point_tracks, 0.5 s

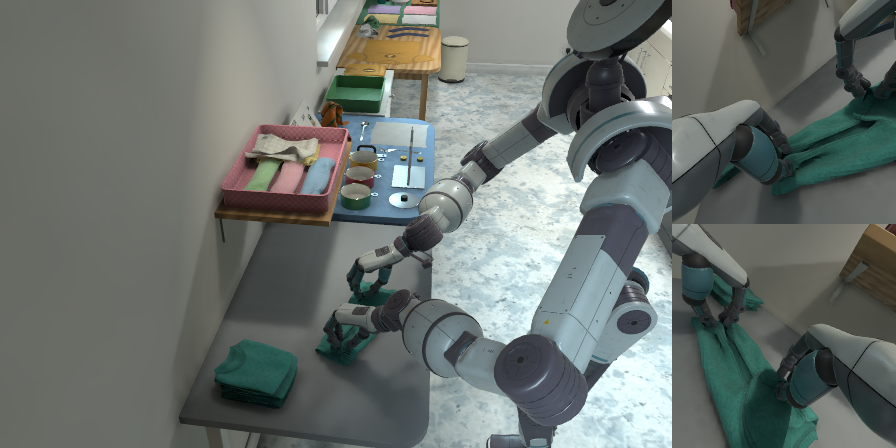R 83 200 1677, -25 83 50, -96 -17 -21, 10, tips 22 43 153, 30 74 154, 6 73 154. L 23 312 1529, -23 75 63, 88 44 -20, 11, tips 22 -42 153, 30 -74 155, 6 -73 155. Base. Camera 1892, -1 -83 -56
0: (375.0, 258.6, 1.617)
1: (368.2, 292.1, 1.680)
2: (358.2, 290.6, 1.674)
3: (0.022, 0.043, 0.153)
4: (0.030, 0.074, 0.154)
5: (0.006, 0.073, 0.154)
10: (354.9, 310.5, 1.454)
11: (348.8, 342.4, 1.526)
12: (338.6, 336.9, 1.532)
13: (0.022, -0.042, 0.153)
14: (0.030, -0.074, 0.155)
15: (0.006, -0.073, 0.155)
base: (0.000, 0.000, 0.000)

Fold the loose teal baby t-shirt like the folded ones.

0: (375.0, 258.1, 1.618)
1: (371.0, 292.5, 1.683)
2: (351.8, 288.9, 1.669)
3: (0.021, 0.027, 0.153)
4: (0.030, 0.089, 0.154)
5: (0.006, 0.089, 0.154)
10: (354.5, 310.1, 1.454)
11: (351.3, 344.0, 1.525)
12: (331.8, 332.6, 1.535)
13: (0.021, -0.026, 0.153)
14: (0.030, -0.089, 0.155)
15: (0.006, -0.089, 0.155)
